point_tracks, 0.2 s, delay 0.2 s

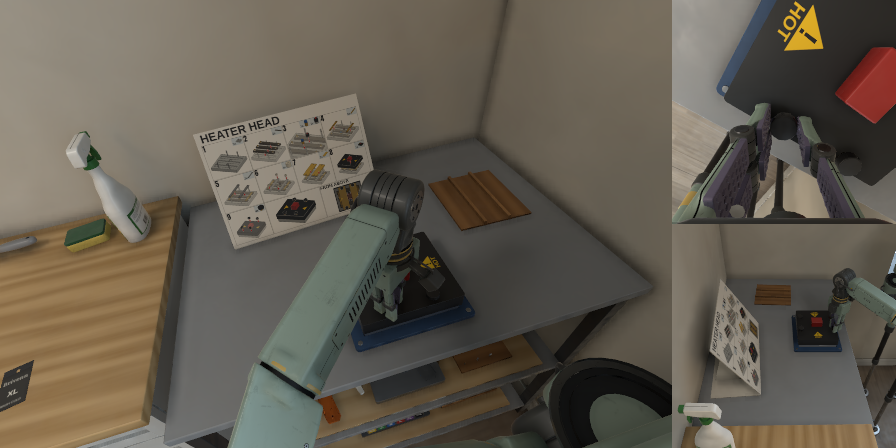R 102 142 591, 12 71 69, 66 -58 48, 24. Base. Camera 1459, -11 -71 -69
0: (390.2, 259.2, 0.508)
1: (383.3, 308.9, 0.581)
2: (397.1, 292.2, 0.602)
base: (0.000, 0.000, 0.000)

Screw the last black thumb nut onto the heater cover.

0: (390.3, 259.3, 0.509)
1: (379.6, 300.6, 0.595)
2: (401.1, 300.9, 0.589)
